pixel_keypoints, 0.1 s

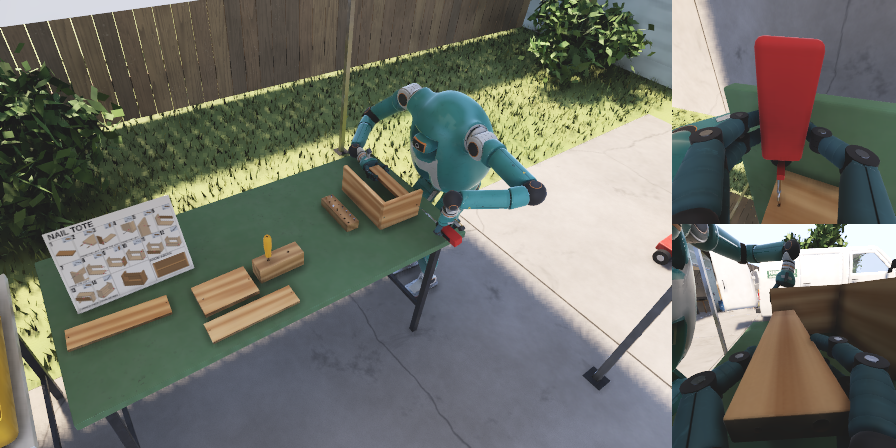R 218 -230 2155, 51 61 -61, -86 32 -40, 44, tips 0 -33 144, 12 36 146, -12 20 145. L 457 26 1895, 9 49 86, -83 52 -21, 35, tips 0 26 144, 12 -26 146, -12 -26 146. Base. Camera 1359, 5 -73 -68

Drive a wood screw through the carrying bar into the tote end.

R531407500549425498540429501t500536487i500465487m500501502 L610484502602510503609502501t500463481i500533486m500533486 B500500500
